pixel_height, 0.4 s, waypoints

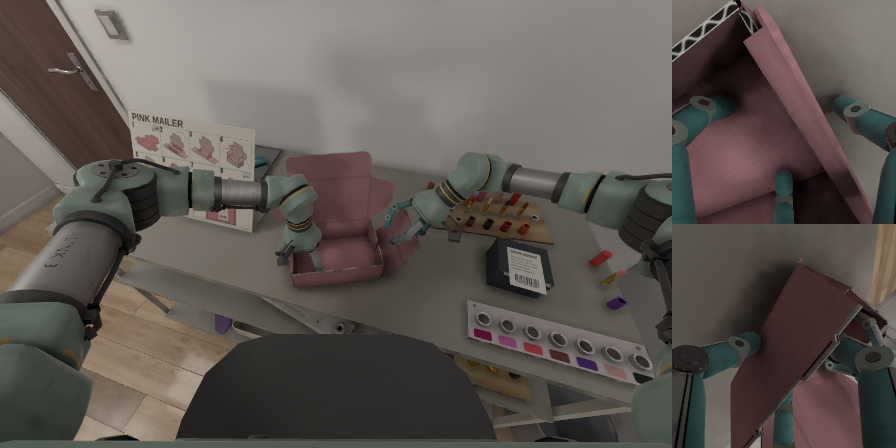R 157 525 425, -61 79 -7, -78 -62 -10, 46, tips 0 -32 147, 26 15 147, -26 15 147. L -82 600 395, 2 100 0, -99 2 -12, 94, tips 0 55 146, 48 -27 147, -48 -28 146. Base. Head 0 49. Camera 617, 0 75 66, 100 0 0

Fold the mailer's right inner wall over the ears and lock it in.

R378229114503500477499t500503499i501500499m500501500 L306260005500500502509t500500500i503491500m496496501 B500500500
